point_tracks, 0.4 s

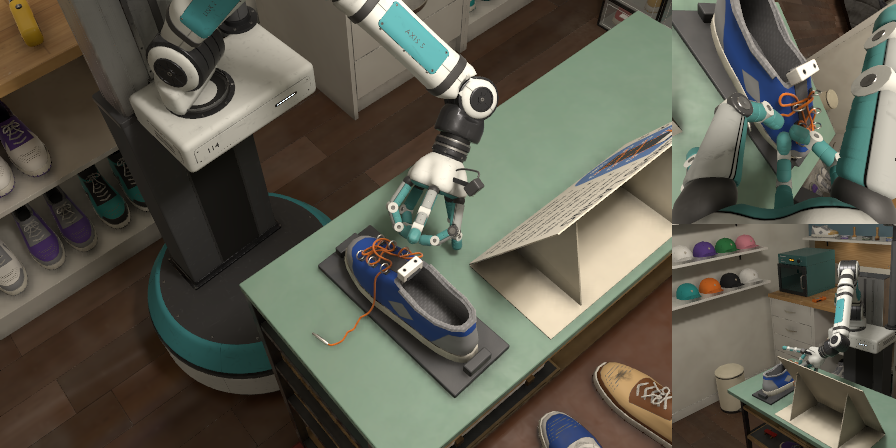R 130 28 1207, -36 93 10, -82 -36 44, 12, tips 0 -14 133, 113 -37 129, 8 11 133, -8 11 132, -112 -37 129. Base. Camera 1114, -8 -58 -81
0: (440.1, 172.6, 1.195)
1: (421.8, 243.6, 1.200)
2: (405.0, 236.4, 1.214)
3: (0.000, -0.014, 0.133)
4: (0.113, -0.037, 0.129)
5: (0.008, 0.011, 0.133)
6: (-0.008, 0.011, 0.132)
7: (-0.112, -0.037, 0.129)
base: (0.000, 0.000, 0.000)

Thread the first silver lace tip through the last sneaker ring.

0: (439.7, 173.9, 1.195)
1: (421.0, 244.8, 1.200)
2: (404.4, 237.6, 1.214)
6: (-0.009, 0.012, 0.133)
7: (-0.113, -0.037, 0.129)
